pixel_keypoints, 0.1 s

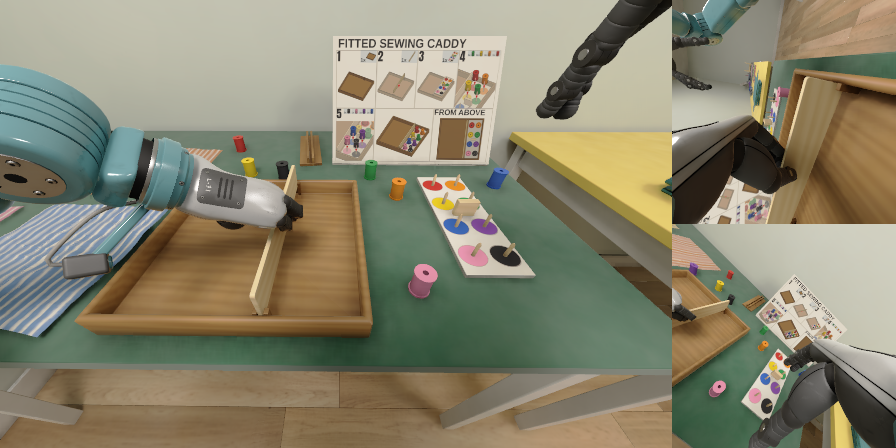R 187 -63 144, 0 74 67, 0 -67 74, 96, tips 15 -12 123, 21 106 124, 4 106 125. L -85 1 330, 9 21 97, -100 -2 10, 0, tips 13 -38 123, 18 -53 125, 4 -53 125. Base. Head 0 42. Camera 1070, 0 -74 -67

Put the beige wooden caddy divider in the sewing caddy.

L400462510434501507450501505t498477490i501515493m501510494 B500500500
